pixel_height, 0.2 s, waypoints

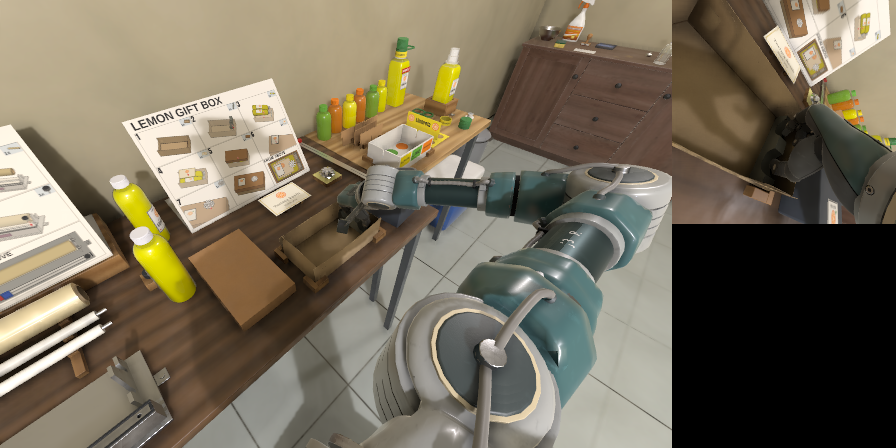R 55 523 536, 25 94 23, -68 1 73, 27, tips 15 18 124, 15 76 125, 6 43 72, -10 40 63, -21 39 57. Base. Head -56 45. Camera 559, 0 71 70, 100 0 0

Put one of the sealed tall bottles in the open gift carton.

R356217038500500500501t500500500i500501500m500500502r500500503l500500503 E501500
